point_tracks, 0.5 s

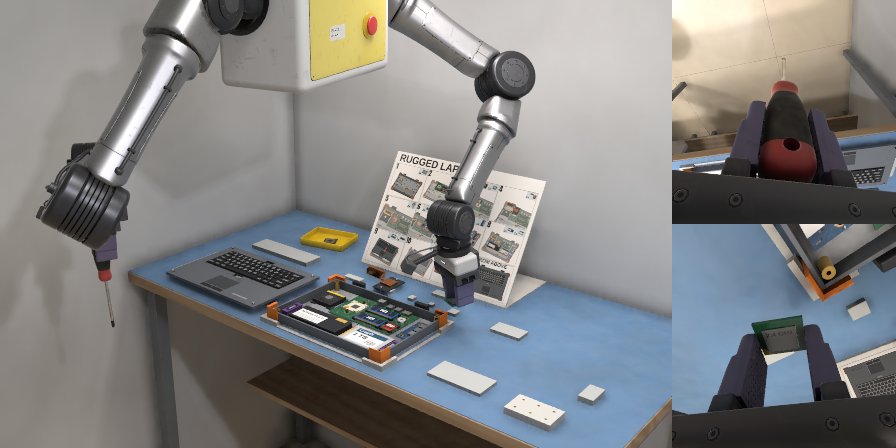R 256 148 1733, 16 90 40, -38 -31 87, 34. L -438 50 1578, 1 94 34, -44 -30 84, 31. Base. Camera 829, -1 -94 -34
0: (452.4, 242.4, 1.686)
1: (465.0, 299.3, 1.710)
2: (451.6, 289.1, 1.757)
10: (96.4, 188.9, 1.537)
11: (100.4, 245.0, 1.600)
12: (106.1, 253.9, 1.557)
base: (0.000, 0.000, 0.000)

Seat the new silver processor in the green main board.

0: (417.1, 220.6, 1.719)
1: (420.9, 279.3, 1.731)
2: (428.4, 269.9, 1.776)
10: (96.2, 188.7, 1.537)
11: (100.7, 245.6, 1.596)
12: (105.4, 252.9, 1.561)
